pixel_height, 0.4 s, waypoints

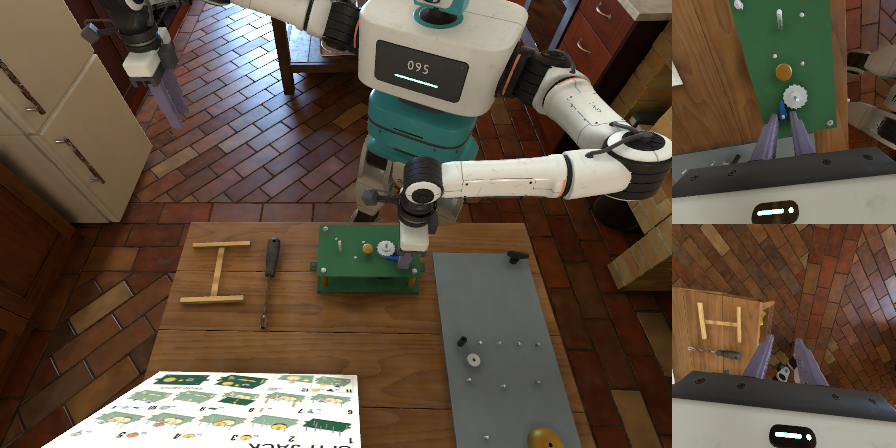R -373 532 664, 0 100 0, 2 0 100, 40. L 126 713 389, 0 100 0, 8 0 100, 22. Base. Camera 812, -3 83 56, 100 3 0

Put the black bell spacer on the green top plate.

R178114280 L403256102500500500506
